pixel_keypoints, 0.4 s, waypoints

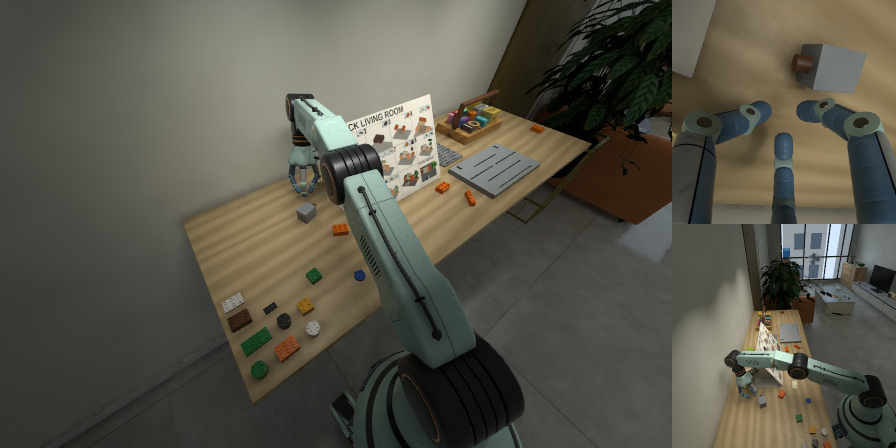R -106 -114 804, -2 88 48, -82 26 -50, 27, tips 0 -21 147, 19 10 147, -19 10 146. Base. Head -36 49. Camera 1529, 0 -66 -75

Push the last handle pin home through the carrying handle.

R469397468481448476469456456t500500500i500500500m501501500 B500500500 E500500
